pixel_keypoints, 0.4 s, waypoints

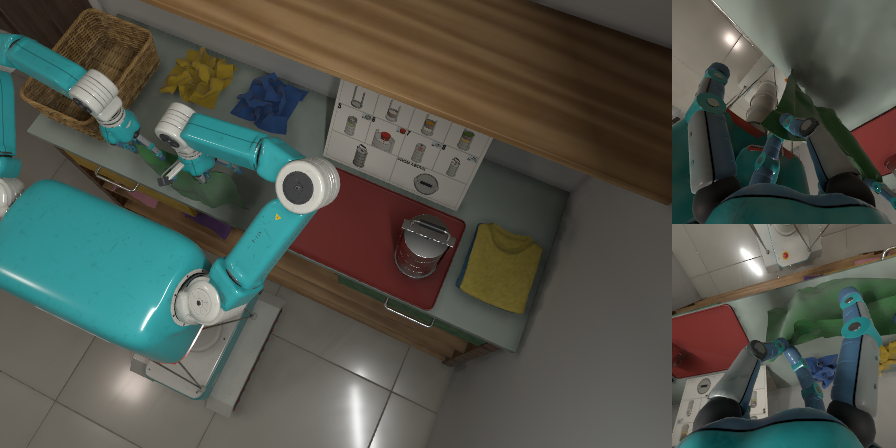R -301 -116 1169, 1 34 94, -10 -94 34, 0, tips 0 -3 123, 75 0 122, 0 10 122, -76 0 122. L -480 -186 1198, 0 35 94, 40 -86 32, 0, tips 0 3 124, 75 0 122, 0 -4 127, -75 0 122. Base. Camera 1330, 0 -34 -94

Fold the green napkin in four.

R360389511373433509374418511t500526478i501500500m500465470r500500500 L280342512t500472476i501500500m500545459r499500500
